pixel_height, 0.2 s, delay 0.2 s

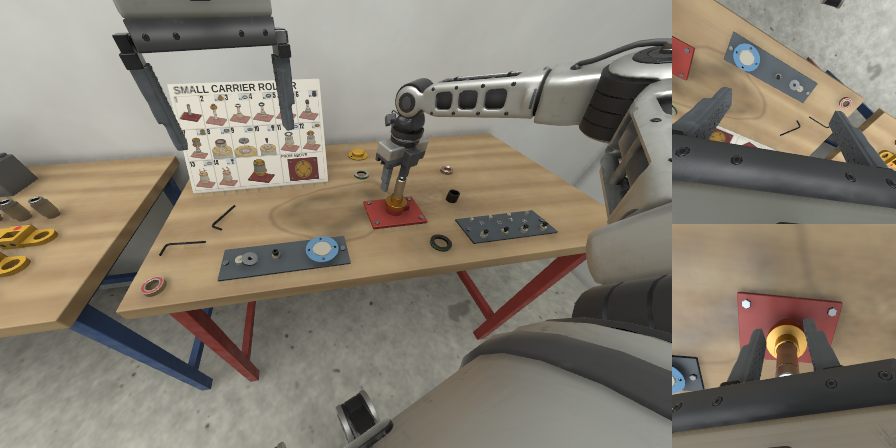R 152 340 503, -3 100 6, 89 -1 46, 43. L -115 100 264, 0 100 0, -89 0 -45, 110. Base. Camera 421, 0 70 72, 100 0 0

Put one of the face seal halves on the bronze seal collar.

R372164077529511514504 L236126321
